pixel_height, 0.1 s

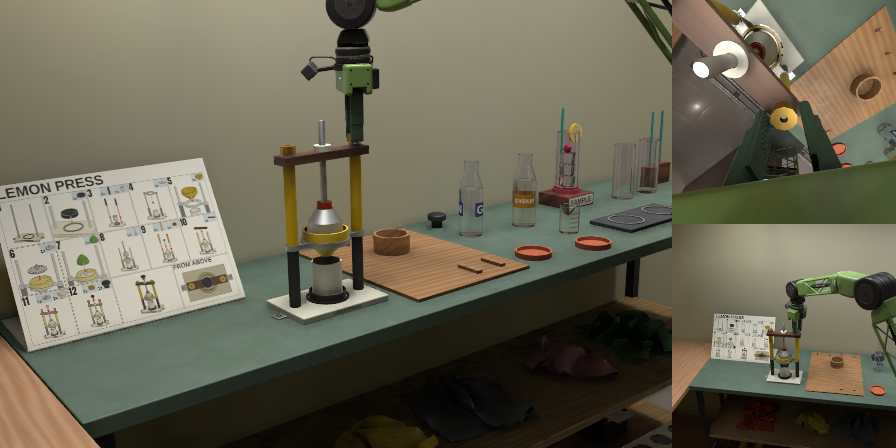R 27 232 1486, 0 100 0, -17 0 99, 35. Base. Camera 536, -1 25 97, 100 3 0

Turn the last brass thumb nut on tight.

R354139304500459500500
